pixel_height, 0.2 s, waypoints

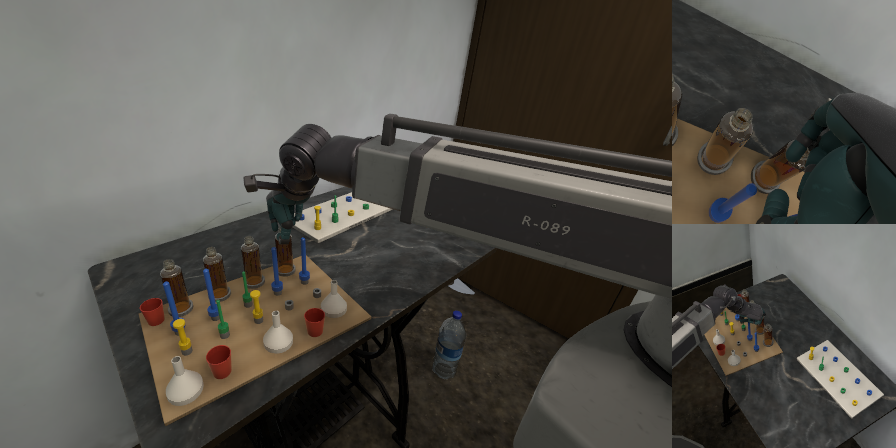R -114 357 594, -7 99 -9, -38 5 92, 12, tips 17 26 104, 18 70 105, 7 36 87, -8 32 78, -18 32 70. Base. Camera 499, 1 48 88, 100 -1 0

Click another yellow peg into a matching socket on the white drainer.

R258289085500524500499t499500500m500500500r500500500l500500500 B501500500
